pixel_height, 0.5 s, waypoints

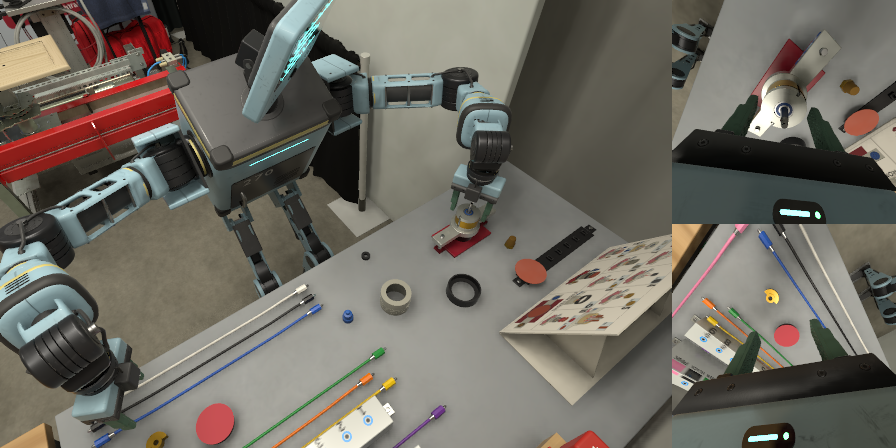R -374 703 209, 0 100 0, -15 0 99, 70. L 315 780 688, 0 100 0, 86 0 -51, 70. Base. Camera 884, -3 77 64, 100 4 0

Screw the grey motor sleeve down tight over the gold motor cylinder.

L469200154500497500500 B500500500
